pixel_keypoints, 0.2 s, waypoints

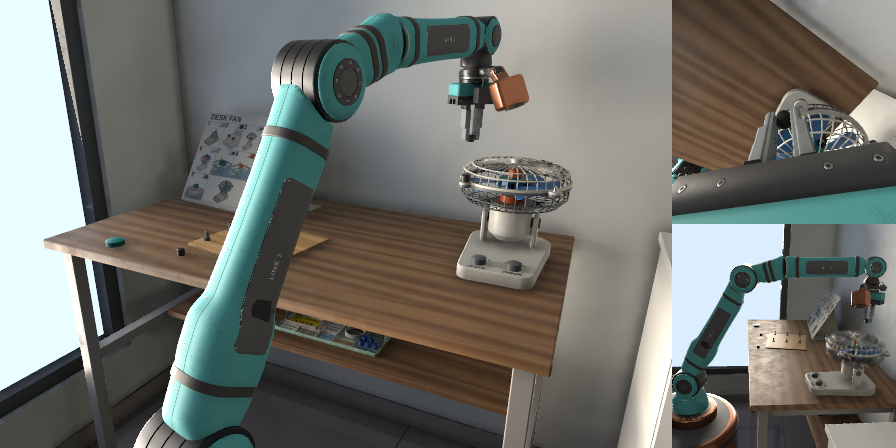R 325 -216 1219, 0 95 31, 96 -10 28, 17. Base. Camera 441, 0 -95 -32

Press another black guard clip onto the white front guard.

R651296491643374493649373489 B500500500
